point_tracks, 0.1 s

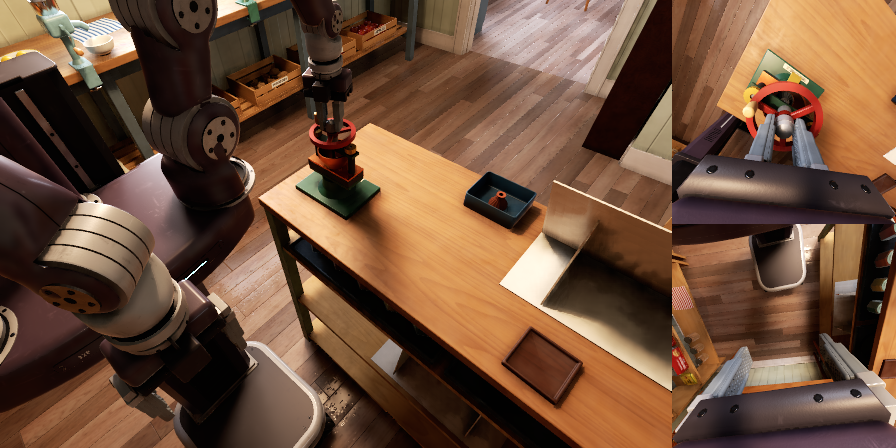R -160 173 436, 7 66 75, 66 -59 46, 94. L -11 -232 852, 7 67 74, 94 21 -28, 27. Base. Camera 693, -7 -66 -75
0: (155.6, 322.7, 0.346)
1: (156.7, 409.7, 0.409)
2: (237.4, 334.4, 0.462)
10: (325.7, 71.9, 0.763)
11: (339.8, 123.8, 0.846)
12: (320.8, 121.0, 0.859)
base: (0.000, 0.000, 0.000)

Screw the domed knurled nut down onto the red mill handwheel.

0: (155.6, 322.3, 0.346)
1: (156.5, 409.3, 0.410)
2: (237.3, 334.2, 0.462)
10: (325.9, 71.9, 0.763)
11: (344.0, 122.3, 0.848)
12: (317.4, 122.1, 0.857)
